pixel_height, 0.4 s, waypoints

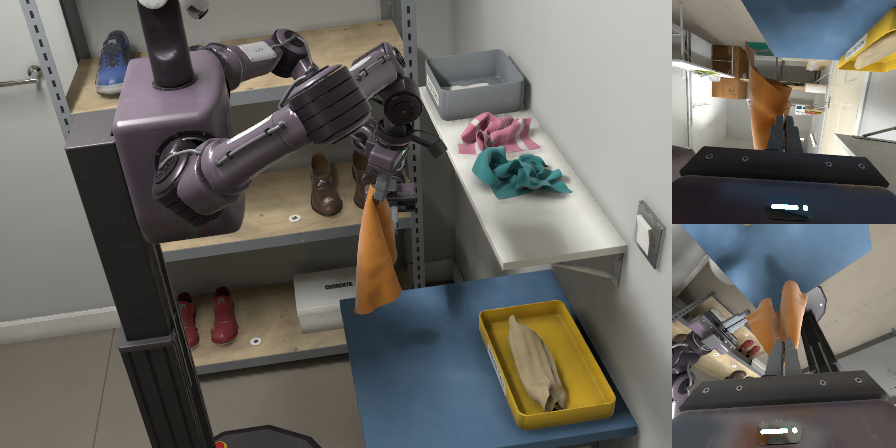R 12 822 1281, -23 97 9, -39 -1 -92, 3. L 29 985 1377, -5 26 -97, 100 1 -5, 2. Base. Camera 1207, -5 57 82, 100 9 0

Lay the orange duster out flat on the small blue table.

R371217356484548490503 L372216259546495506498 B500500500
